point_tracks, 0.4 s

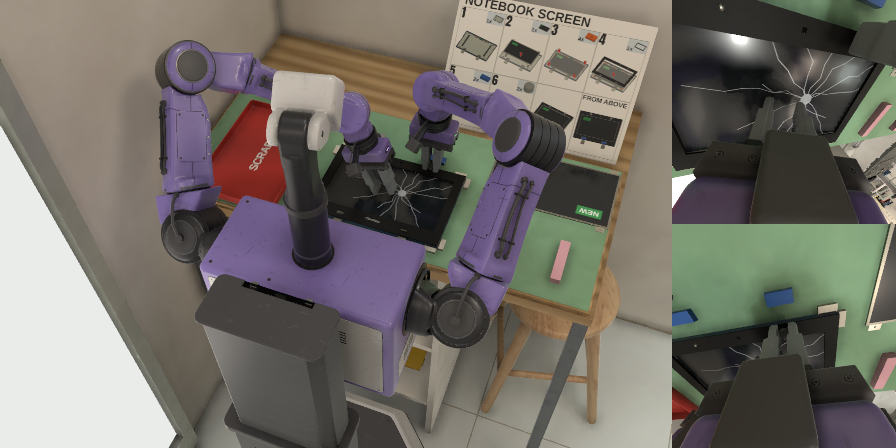R 211 -134 1608, 6 62 78, 92 27 -29, 13. L 103 -81 1586, 37 67 64, 85 5 -53, 29. Base. Camera 1228, -6 -62 -78
0: (433.5, 122.5, 1.514)
1: (423.8, 160.3, 1.613)
2: (438.1, 164.1, 1.604)
10: (363.6, 144.5, 1.509)
11: (392.5, 185.7, 1.573)
12: (372.5, 185.3, 1.599)
base: (0.000, 0.000, 0.000)

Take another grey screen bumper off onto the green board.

0: (441.8, 105.0, 1.542)
1: (434.5, 144.1, 1.639)
2: (443.1, 146.2, 1.633)
10: (363.7, 147.6, 1.517)
11: (392.6, 188.8, 1.580)
12: (372.3, 188.4, 1.607)
